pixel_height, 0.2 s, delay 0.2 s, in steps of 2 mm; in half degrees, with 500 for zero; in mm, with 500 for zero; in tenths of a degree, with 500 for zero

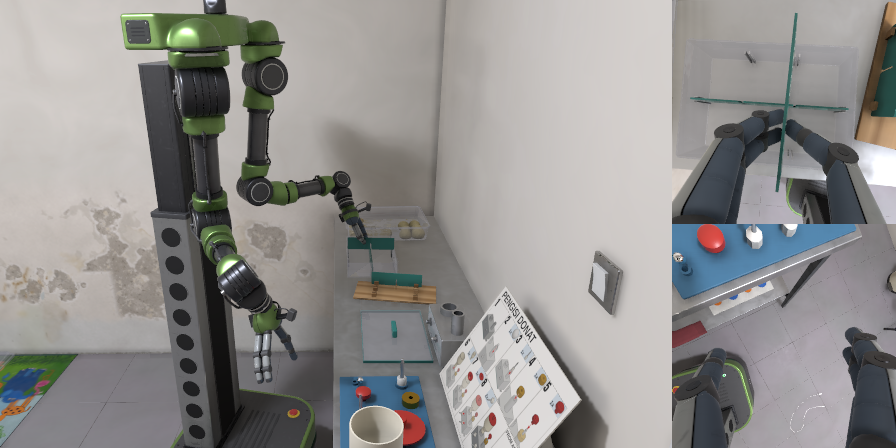R -145 755 1041, 25 91 -34, -37 -24 -90, 126, tips 0 -75 146, 12 74 147, -12 74 147. L 94 760 1829, 41 91 6, -2 7 -100, 0, tips 0 8 144, 12 -6 146, -12 -6 146. Base. Camera 1672, 0 36 93, 100 1 0

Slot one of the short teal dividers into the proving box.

R278364459i500500500m500500500 L362242451500496494500t500479488i500517491m500516491 B500500500
